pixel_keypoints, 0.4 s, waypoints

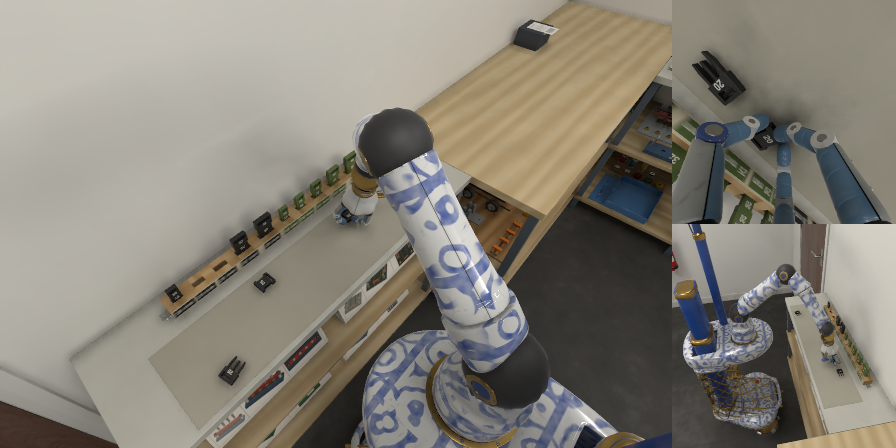R 50 -11 1022, -11 49 86, -36 79 -50, 25, tips 0 -28 146, -1 -4 140, -25 14 146. Base. Camera 793, -2 -64 -77

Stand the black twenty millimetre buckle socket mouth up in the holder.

R524456500520485498514500502t500507501i503504502m503499501
